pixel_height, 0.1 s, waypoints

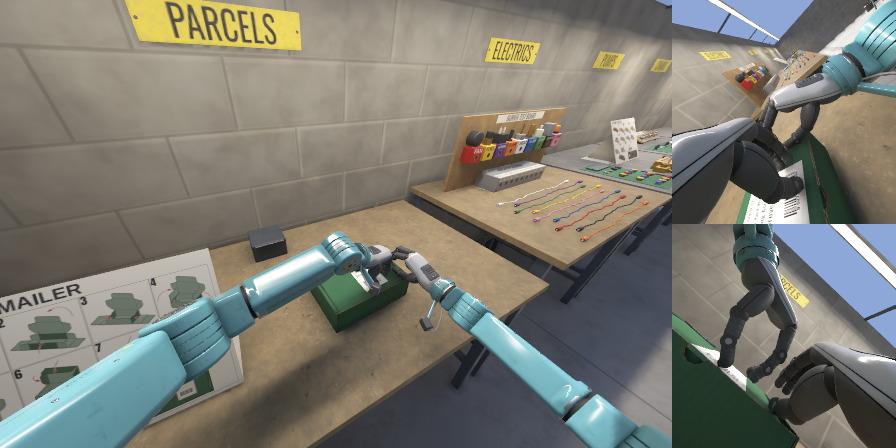R 173 454 495, -42 56 72, -28 -83 48, 15, tips 15 34 124, 21 64 125, 5 64 125. L 123 457 451, 17 97 18, -67 24 -70, 23, tips 18 -28 124, 21 -65 126, 4 -65 125. Base. Head 4 32. Camera 554, 0 53 85, 100 0 0

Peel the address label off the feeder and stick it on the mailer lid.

R393265094499501499525t501474502i500500500m500500500 L380278095499500500505t501504501i500500499m500501500 B500499500 E498500
